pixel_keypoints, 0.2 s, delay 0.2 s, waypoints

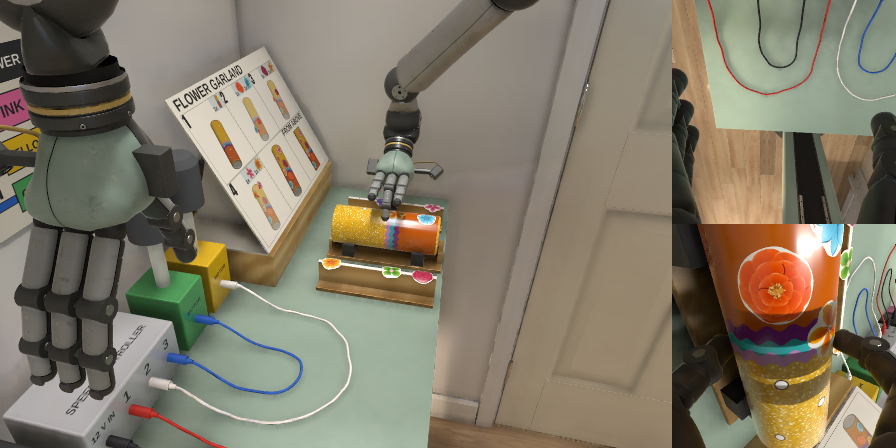R 100 -4 950, -18 94 -30, -15 -32 -93, 70, tips 0 -46 143, 23 99 133, 0 42 142, -23 103 129. L -158 59 381, 0 86 52, 25 -50 83, 126, tips 0 76 145, 23 -74 147, 0 -74 147, -23 -74 147. Base. Camera 556, 0 -85 -52

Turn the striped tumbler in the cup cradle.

R558413500551503492548485508t500505502i500497503m500484500r500494505 L263401500348535500237712501 B500501500
